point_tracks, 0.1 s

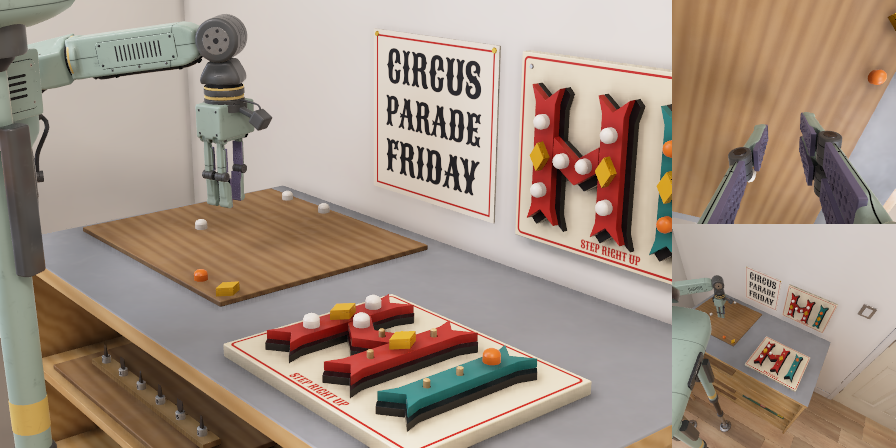R -172 -52 1679, 1 96 30, -57 25 -79, 32. Base. Camera 556, -1 -95 -30
0: (224.4, 117.4, 1.643)
1: (238.3, 187.3, 1.699)
2: (217.2, 194.7, 1.658)
base: (0.000, 0.000, 0.000)

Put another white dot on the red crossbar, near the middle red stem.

0: (211.1, 112.5, 1.692)
1: (225.9, 180.7, 1.747)
2: (203.3, 187.4, 1.708)
